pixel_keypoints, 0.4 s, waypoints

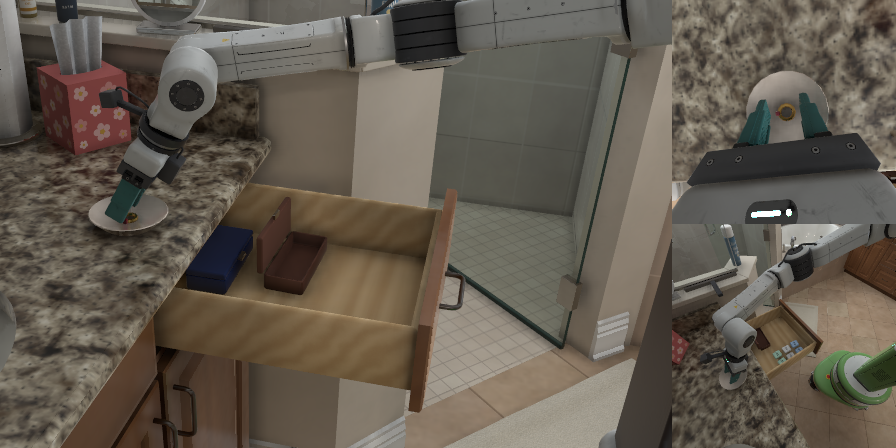R -312 -30 1194, -51 71 49, 17 -48 86, 42. Camera 773, 5 -87 -49

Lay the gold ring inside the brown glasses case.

R320385504280490506295464501
